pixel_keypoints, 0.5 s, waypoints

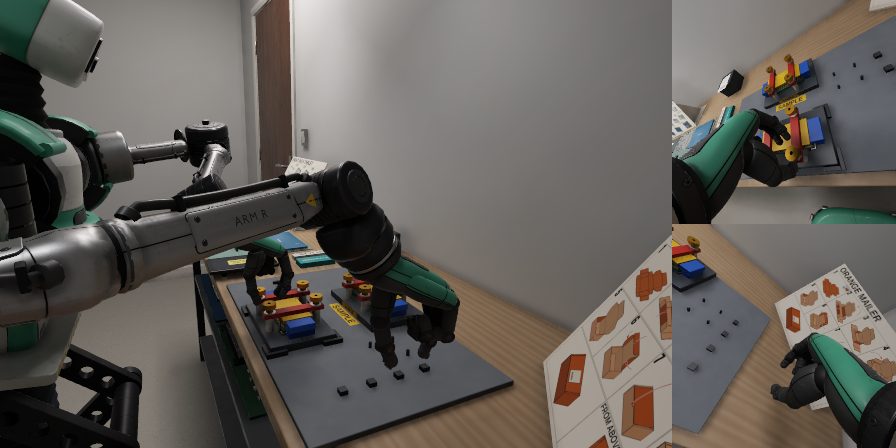R 84 150 473, 1 97 24, 91 -11 40, 17, tips 15 24 124, 15 69 126, 6 44 74, -10 40 66, -21 39 60. L -125 130 750, 1 97 23, -72 17 -68, 35, tips 15 -22 124, 23 -72 125, 6 -72 125, -10 -40 66, -22 -39 59. Base. Camera 400, 1 -97 -23

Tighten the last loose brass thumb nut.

R575542499556694498585682501t500500500i501499500m500500500r500500500l501500499 L430524508424620516441611501t501486497i499507499m500508498r500500498l501499499 B500500500
